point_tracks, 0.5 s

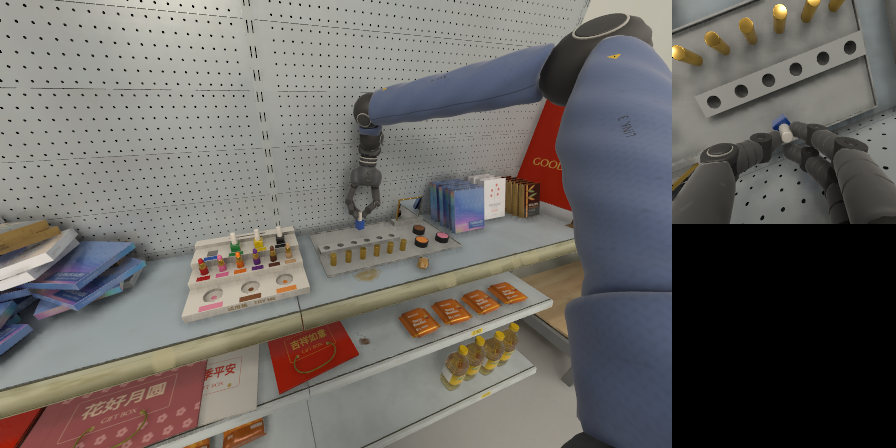R 93 -43 840, -8 89 45, -99 -12 6, 3, tips 0 -13 176, 15 16 178, -15 10 175. Base. Head -18 28. Camera 451, 0 -88 -47
0: (364.2, 180.4, 0.786)
1: (362.9, 211.9, 0.840)
2: (356.8, 211.2, 0.841)
3: (0.000, -0.013, 0.176)
4: (0.015, 0.016, 0.178)
5: (-0.015, 0.010, 0.175)
base: (0.000, 0.000, 0.000)
head: (-0.316, 0.487)

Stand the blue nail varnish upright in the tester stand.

0: (362.0, 168.4, 0.751)
1: (360.4, 202.1, 0.805)
2: (354.9, 201.4, 0.806)
3: (0.000, -0.005, 0.172)
4: (0.015, 0.005, 0.174)
5: (-0.015, 0.009, 0.175)
